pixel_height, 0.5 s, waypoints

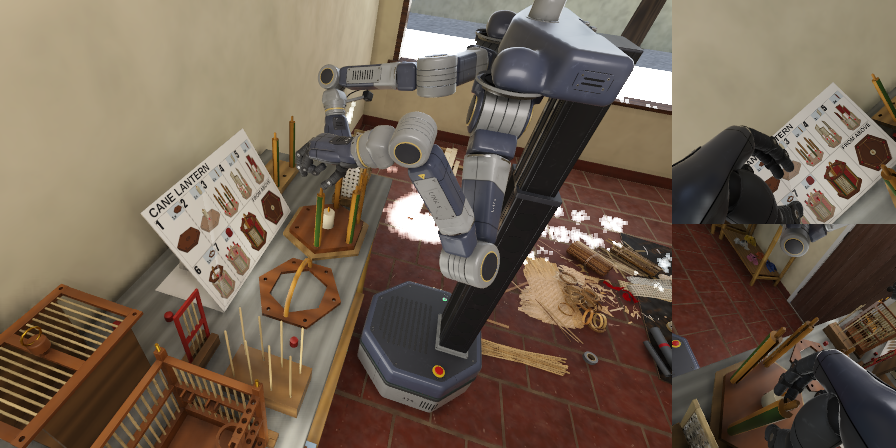R 63 541 911, 1 100 0, 22 0 -98, 31, tips 15 24 124, 24 70 125, 6 70 125, -10 40 62, -22 40 55. L -5 399 613, -32 93 19, 81 37 -45, 32, tips 15 -23 124, 24 -70 125, 6 -70 126, -10 -40 66, -22 -39 60. Base. Camera 735, 6 65 76, 100 -9 0

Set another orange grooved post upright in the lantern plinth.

R343138272500500499501t500500500i500500500m500500500r500500503l501499504 L316175336500500500501t500500500i500500500m500500500l500500499 B500500500
